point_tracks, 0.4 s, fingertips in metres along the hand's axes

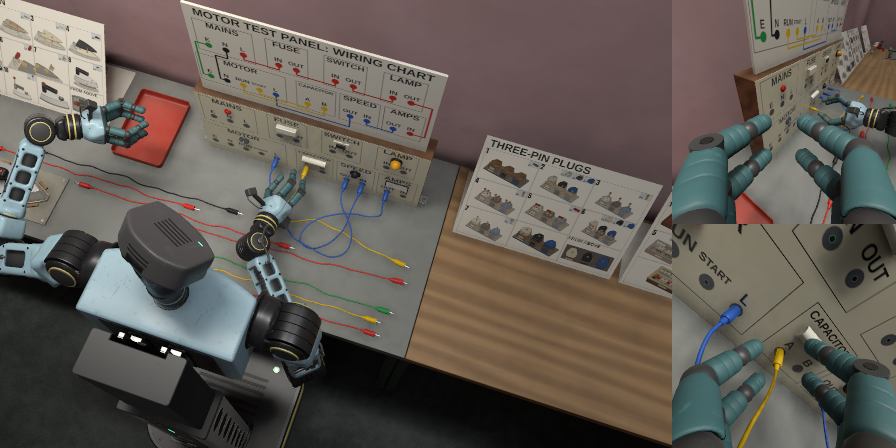R -116 -112 1781, 38 -74 55, 66 -19 -72, 36, tips 18 -26 131, 19 26 131, -19 25 130, -19 -26 131. L -463 -241 1623, 91 -13 39, 29 89 -37, 22, tips 19 19 131, 19 -19 131, -19 -20 131, -19 19 131. Base. Camera 1682, 2 -39 -92
0: (270.1, 213.9, 1.715)
1: (283.6, 182.5, 1.801)
2: (296.8, 177.4, 1.761)
3 thumb: (0.018, -0.026, 0.131)
4 index: (0.019, 0.026, 0.131)
5 middle: (-0.019, 0.025, 0.130)
6 ring: (-0.019, -0.026, 0.131)
10: (86.0, 124.9, 1.576)
11: (141.0, 128.5, 1.616)
12: (137.8, 113.7, 1.631)
13 thumb: (0.019, 0.019, 0.131)
14 index: (0.019, -0.019, 0.131)
15 middle: (-0.019, -0.020, 0.131)
16 ring: (-0.019, 0.019, 0.131)
base: (0.000, 0.000, 0.000)

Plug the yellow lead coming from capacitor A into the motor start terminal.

0: (296.9, 219.1, 1.656)
1: (288.5, 185.6, 1.740)
2: (307.3, 178.2, 1.720)
5 middle: (-0.019, 0.026, 0.130)
6 ring: (-0.019, -0.026, 0.132)
10: (86.1, 124.9, 1.576)
11: (141.1, 128.4, 1.616)
12: (137.9, 113.6, 1.631)
16 ring: (-0.019, 0.020, 0.131)
